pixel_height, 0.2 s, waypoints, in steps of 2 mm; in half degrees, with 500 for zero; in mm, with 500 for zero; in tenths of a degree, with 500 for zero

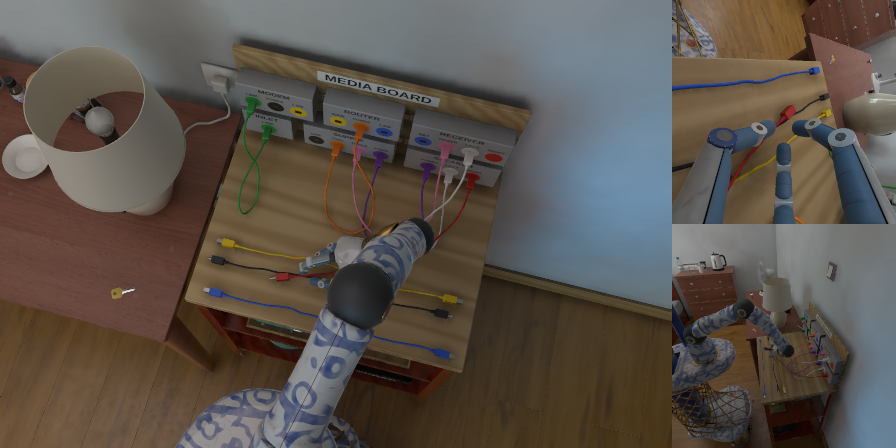R -51 1418 398, -78 63 -8, -40 -39 83, 24, tips 0 -20 147, 17 10 147, -17 10 147. Base. Camera 2248, 0 94 33, 100 0 0

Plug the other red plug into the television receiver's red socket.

R310270415500500500501t500500500i500500500m500500500 B500500500
